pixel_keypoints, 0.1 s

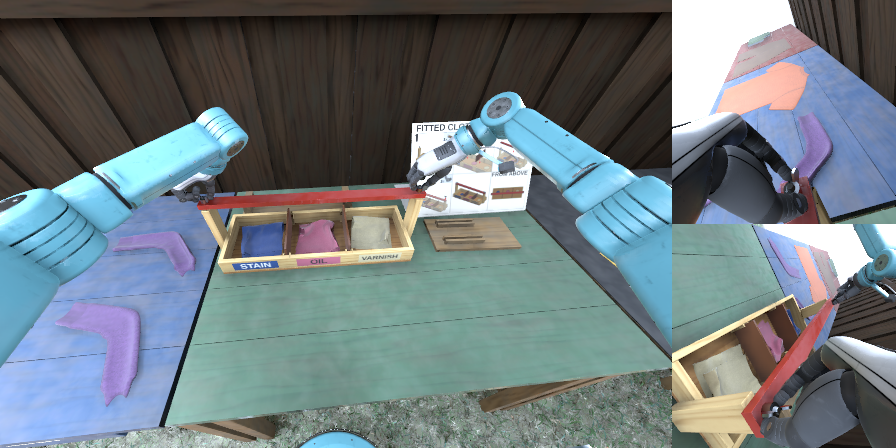R 218 -99 626, -6 42 90, -98 13 -13, 7, tips 15 31 124, 16 61 125, 6 43 74. L -331 -66 594, -11 44 89, 95 -23 23, 8, tips 15 -30 124, 15 -63 125, 7 -43 74. Base. Head -5 45. Camera 1374, 0 -70 -71

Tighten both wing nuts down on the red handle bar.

R603395501585441500578443501t501509498i501493498m500500499 L343411500370458498362460501t501490497i501508498m500500498 B500500500
